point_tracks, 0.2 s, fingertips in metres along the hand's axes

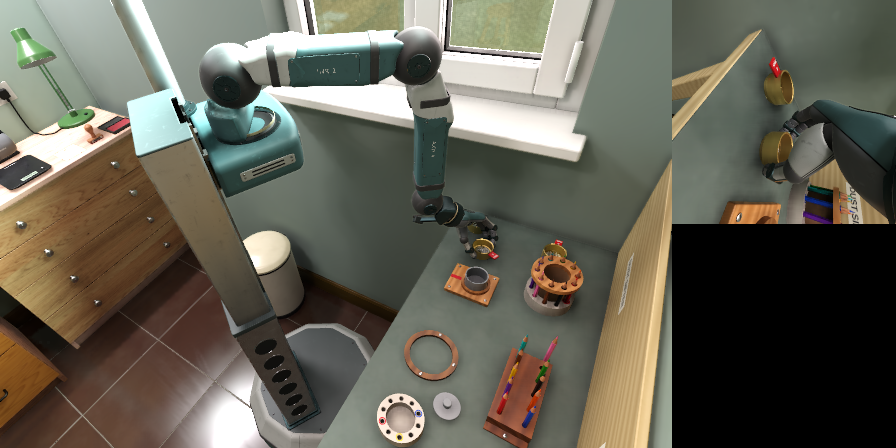R 397 64 1054, 43 87 24, 79 -49 36, 49, tips 16 15 124, 21 79 125, 4 78 125. Base. Camera 850, -13 -71 -69
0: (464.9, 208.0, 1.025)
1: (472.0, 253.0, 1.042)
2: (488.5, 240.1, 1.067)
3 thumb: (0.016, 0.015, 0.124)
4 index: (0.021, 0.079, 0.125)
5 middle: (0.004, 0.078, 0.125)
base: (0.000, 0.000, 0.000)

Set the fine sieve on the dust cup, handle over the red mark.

0: (465.4, 204.9, 1.018)
1: (474.3, 248.9, 1.037)
2: (487.2, 238.8, 1.057)
3 thumb: (0.016, 0.028, 0.122)
4 index: (0.021, 0.068, 0.124)
5 middle: (0.004, 0.072, 0.124)
